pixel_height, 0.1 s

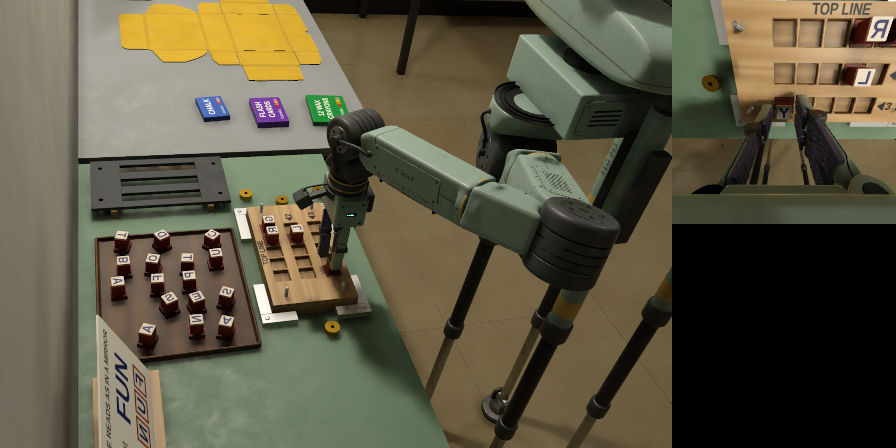R 107 805 895, 0 100 0, -27 0 96, 28. Base. Camera 879, 9 63 77, 99 -14 0

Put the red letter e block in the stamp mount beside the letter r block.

R326247089500498500500 B500500500
